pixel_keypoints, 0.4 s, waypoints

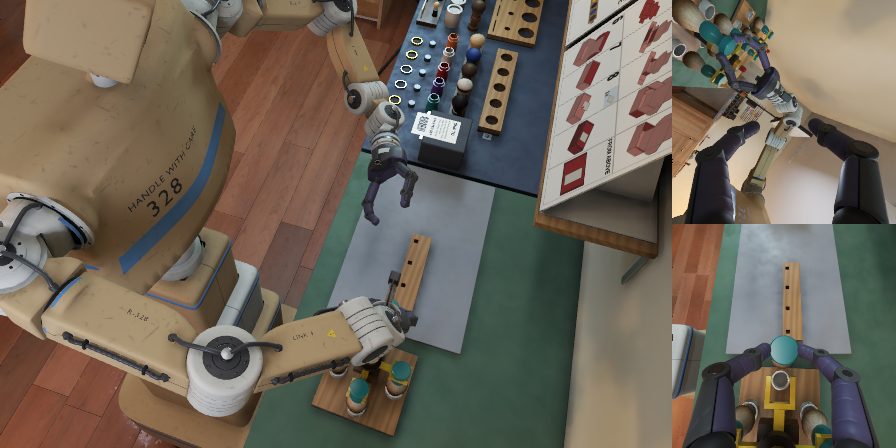R 103 162 1094, 18 -2 98, 94 30 -17, 27, tips 0 -22 145, 0 22 146. L 100 -27 1063, -1 80 -60, 69 -43 -58, 56, tips 0 37 146, 0 -36 147. Base. Camera 1151, 2 -54 -84

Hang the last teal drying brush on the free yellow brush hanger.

R546642502544621501560628503t500529486i500458476 L549407499567465501538489498t500500500i500501500 B500500500
